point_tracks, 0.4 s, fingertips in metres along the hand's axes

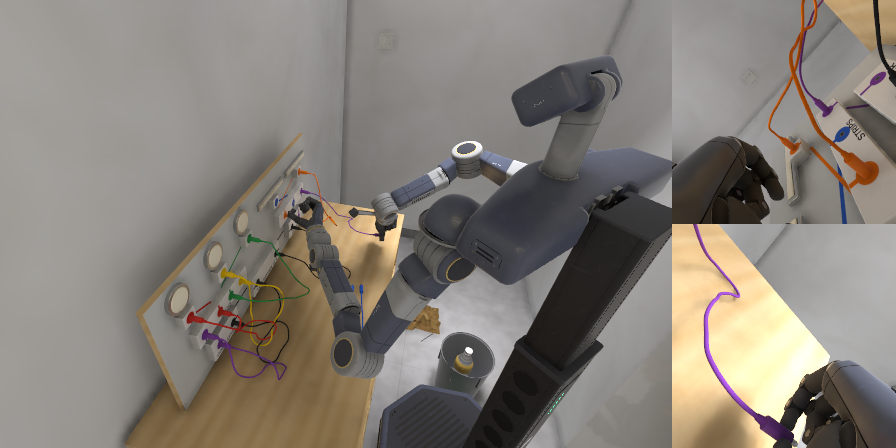R 169 49 1322, 10 81 58, 12 -59 80, 0, tips 18 35 106, 20 57 107, 7 44 65, -9 41 57, -21 40 52. L -133 -58 1159, -79 -51 34, -59 47 -66, 11, tips 17 -28 107, 17 -65 108, 6 -43 75, -10 -40 66, -21 -39 59. Base. Camera 878, 2 -80 -59
0: (380.3, 209.0, 1.252)
1: (381.1, 238.0, 1.314)
2: (381.2, 234.6, 1.330)
3 thumb: (0.018, 0.035, 0.106)
4 index: (0.020, 0.057, 0.107)
5 middle: (0.007, 0.044, 0.065)
6 ring: (-0.009, 0.041, 0.057)
7 little: (-0.021, 0.040, 0.052)
10: (322.8, 224.1, 1.118)
11: (290.4, 207.2, 1.149)
12: (296.8, 203.0, 1.169)
13 thumb: (0.017, -0.028, 0.107)
14 index: (0.017, -0.065, 0.108)
15 middle: (0.006, -0.043, 0.075)
16 ring: (-0.010, -0.040, 0.066)
17 little: (-0.021, -0.039, 0.059)
base: (0.000, 0.000, 0.000)

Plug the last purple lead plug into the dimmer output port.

0: (373.2, 203.1, 1.230)
1: (374.7, 231.8, 1.297)
2: (372.5, 228.6, 1.312)
3 thumb: (0.019, 0.045, 0.101)
4 index: (0.021, 0.047, 0.102)
5 middle: (0.007, 0.045, 0.063)
6 ring: (-0.010, 0.042, 0.056)
7 little: (-0.021, 0.041, 0.052)
10: (322.8, 224.2, 1.118)
11: (290.4, 207.3, 1.149)
12: (296.9, 203.1, 1.169)
13 thumb: (0.018, -0.029, 0.107)
14 index: (0.018, -0.065, 0.108)
15 middle: (0.006, -0.043, 0.074)
16 ring: (-0.010, -0.041, 0.065)
